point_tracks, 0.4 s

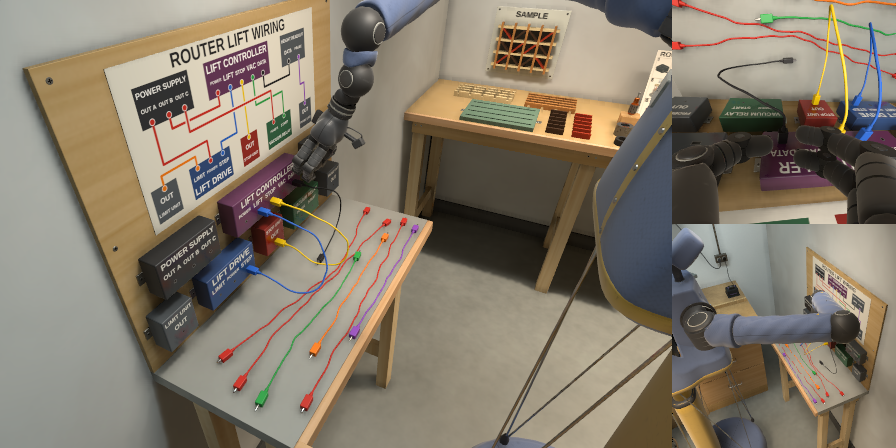R -67 -131 1069, -42 69 60, -43 43 -79, 24, tips 0 -24 158, 15 23 160, -15 23 160. Base. Camera 768, 0 -81 -58
0: (327.8, 132.1, 0.997)
1: (312.6, 168.1, 1.086)
2: (304.1, 173.9, 1.051)
3: (0.000, -0.024, 0.158)
4: (0.015, 0.023, 0.160)
5: (-0.015, 0.023, 0.160)
base: (0.000, 0.000, 0.000)

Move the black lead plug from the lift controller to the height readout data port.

0: (322.3, 133.0, 1.003)
1: (307.7, 168.4, 1.093)
2: (298.7, 174.0, 1.059)
3: (0.000, -0.024, 0.159)
